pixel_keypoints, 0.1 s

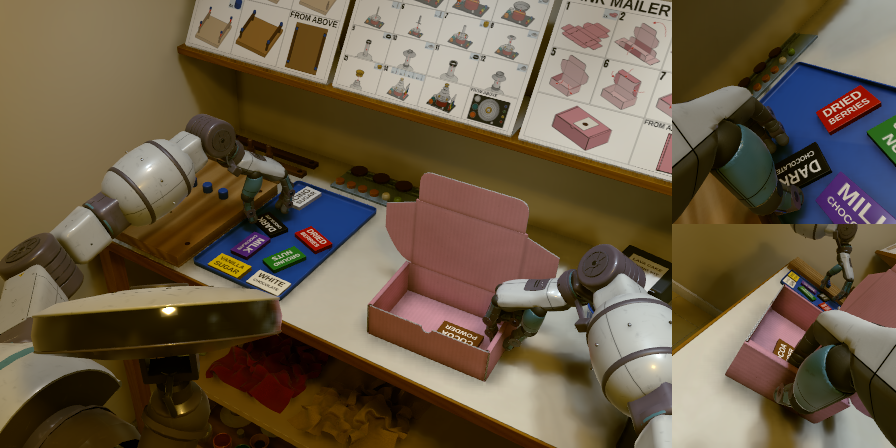R 315 215 1411, -13 76 63, -84 -42 34, 0, tips 21 51 153, 24 76 154, 9 56 78. L -158 -32 1765, 0 82 57, -82 33 -48, 60, tips 21 -18 153, 30 -98 155, 5 -98 155. Base. Camera 1852, 0 -82 -57

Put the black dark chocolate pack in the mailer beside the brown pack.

R685605502673677501660668503t499507498i501492498m500500500 L430422506417497505448479507t500501500i500499500m500500500 B500500500
